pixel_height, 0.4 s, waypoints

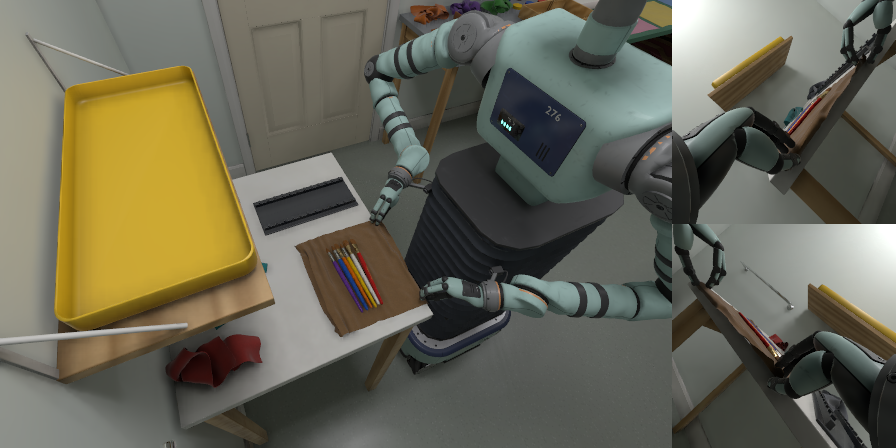R 130 703 533, -38 76 -52, -45 -64 -62, 9, tips 13 27 104, 18 48 106, 4 49 105. L 226 702 323, -64 77 7, 76 64 -8, 9, tips 13 -27 105, 18 -48 106, 4 -49 106. Base. Camera 709, 2 80 59, 100 -3 0

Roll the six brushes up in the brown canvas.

R377220009500500500491t499507500i500491499m500492500 L425294009500500500491t500492500i500511498m500510499
